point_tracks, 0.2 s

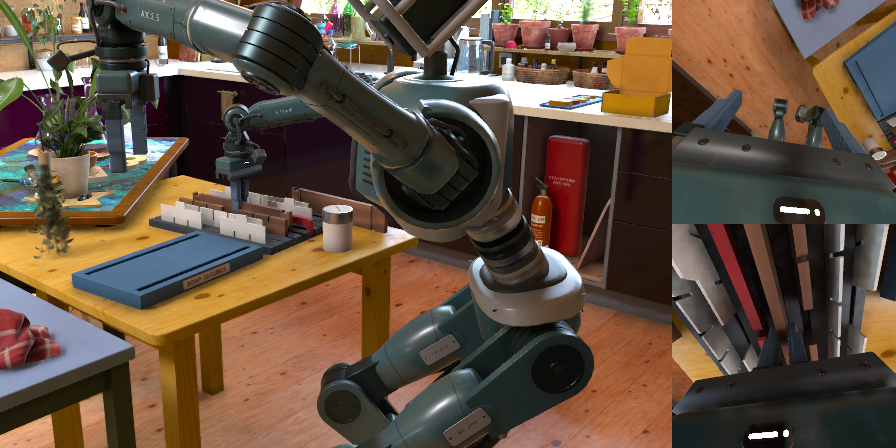R -229 -45 1892, 0 96 29, -58 23 -78, 12. L -293 -99 1124, 0 96 29, 0 -29 96, 110. Base. Camera 564, 0 -96 -29
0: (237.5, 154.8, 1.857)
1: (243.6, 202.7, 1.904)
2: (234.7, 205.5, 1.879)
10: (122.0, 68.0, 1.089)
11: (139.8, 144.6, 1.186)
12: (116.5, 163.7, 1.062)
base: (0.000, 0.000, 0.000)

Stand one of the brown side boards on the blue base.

0: (237.5, 154.4, 1.857)
1: (242.0, 202.8, 1.899)
2: (236.3, 204.6, 1.883)
10: (122.0, 68.0, 1.089)
11: (139.9, 144.5, 1.186)
12: (116.6, 163.7, 1.062)
